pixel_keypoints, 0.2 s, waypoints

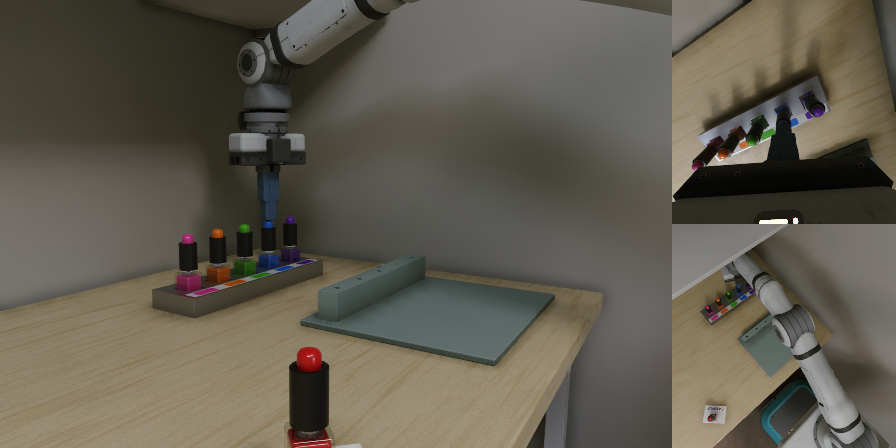R -106 -20 904, 0 99 14, 81 -8 57, 0. Camera 225, 1 -99 -14

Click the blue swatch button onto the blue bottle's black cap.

R435362492429479492443478495
